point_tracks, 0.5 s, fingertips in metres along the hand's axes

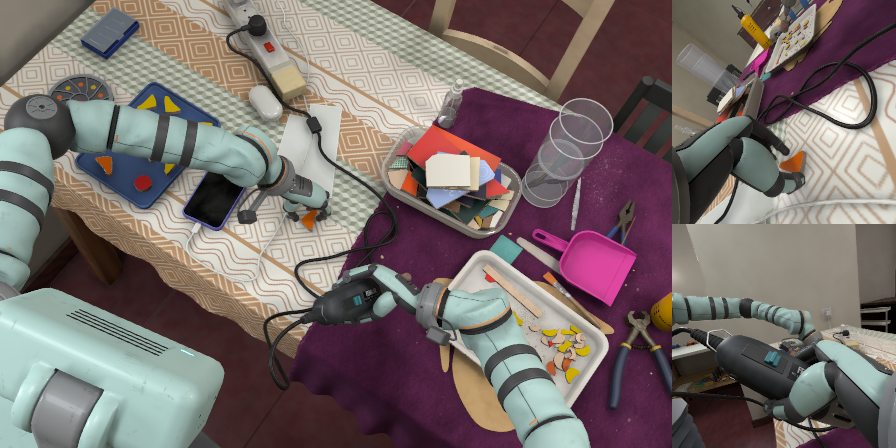R 7 113 1051, -87 42 26, -37 -90 21, 22, tips 11 17 104, 17 56 106, 2 49 104. L -49 -12 1267, -7 44 90, -100 -1 -7, 16, tips 13 -19 104, 13 -60 105, 5 -36 62. Base. Camera 1155, 7 -44 -90
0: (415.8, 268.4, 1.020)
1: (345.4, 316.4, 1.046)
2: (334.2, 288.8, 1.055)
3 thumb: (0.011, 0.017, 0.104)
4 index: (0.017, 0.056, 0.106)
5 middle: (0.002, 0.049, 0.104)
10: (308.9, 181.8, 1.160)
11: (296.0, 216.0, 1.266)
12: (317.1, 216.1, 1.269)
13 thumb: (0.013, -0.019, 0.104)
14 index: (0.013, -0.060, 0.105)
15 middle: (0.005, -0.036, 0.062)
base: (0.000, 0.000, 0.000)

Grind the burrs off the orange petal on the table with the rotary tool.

0: (416.1, 268.1, 1.018)
1: (343.7, 311.6, 1.047)
2: (336.4, 293.4, 1.053)
3 thumb: (0.014, 0.029, 0.103)
4 index: (0.017, 0.046, 0.104)
5 middle: (0.003, 0.048, 0.104)
10: (308.3, 184.2, 1.167)
11: (295.5, 217.9, 1.273)
12: (316.6, 218.0, 1.276)
15 middle: (0.005, -0.037, 0.062)
